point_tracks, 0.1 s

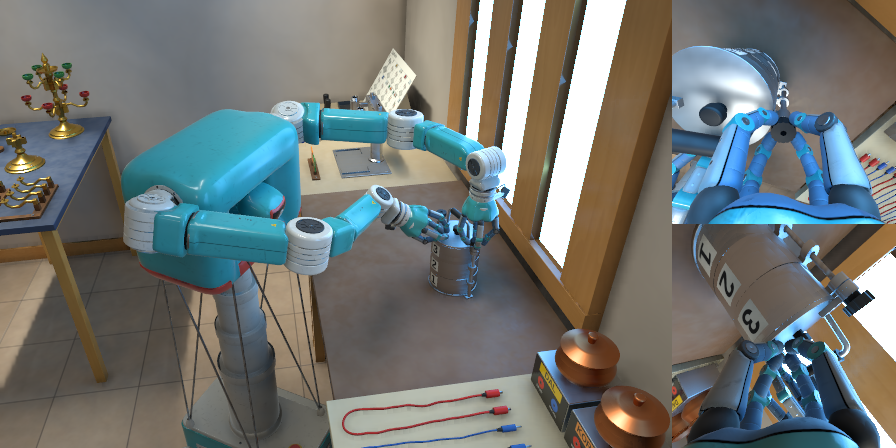R 274 24 1440, 85 34 41, 50 -79 -36, 7, tips 0 -10 123, 10 0 123, 0 10 123, -10 0 124. L 350 41 1398, 3 84 54, 99 4 -13, 23, tips 0 17 124, 18 0 124, 0 -19 125, -19 0 124. Base. Camera 1761, -3 -84 -54
0: (404.6, 216.0, 1.391)
1: (438.8, 236.3, 1.445)
2: (444.6, 228.2, 1.436)
3: (0.000, -0.010, 0.123)
4: (0.010, 0.000, 0.123)
5: (0.000, 0.010, 0.123)
6: (-0.010, 0.000, 0.124)
10: (480.5, 197.9, 1.333)
11: (484.2, 239.9, 1.395)
12: (466.5, 239.1, 1.401)
13: (0.000, 0.017, 0.124)
14: (0.018, 0.000, 0.124)
15: (0.000, -0.019, 0.125)
16: (-0.019, 0.000, 0.124)
base: (0.000, 0.000, 0.000)

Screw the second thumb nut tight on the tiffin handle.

0: (404.6, 218.1, 1.394)
1: (436.9, 240.8, 1.451)
2: (446.2, 228.0, 1.436)
3: (0.000, -0.025, 0.128)
4: (0.011, 0.000, 0.123)
5: (0.000, 0.010, 0.124)
6: (-0.011, 0.000, 0.123)
10: (480.8, 198.5, 1.333)
11: (480.8, 239.7, 1.398)
12: (470.3, 240.3, 1.398)
13: (0.000, -0.001, 0.110)
14: (-0.010, 0.000, 0.103)
15: (0.000, 0.011, 0.102)
16: (0.011, 0.000, 0.102)
